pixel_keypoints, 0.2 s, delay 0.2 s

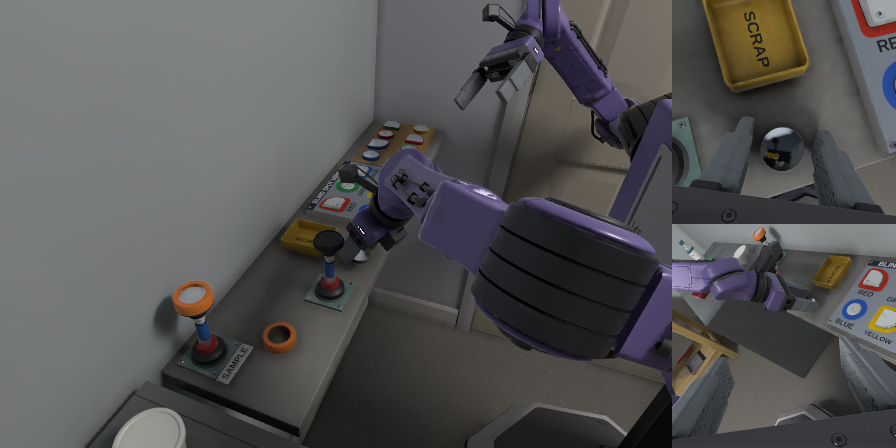R 266 -231 784, -61 77 -19, -43 -12 89, 94. L 41 43 780, -32 49 81, 74 -41 54, 52. Base. Camera 518, -1 -80 -59

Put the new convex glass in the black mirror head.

R679242500 L549484501531525494511544508 B500500500
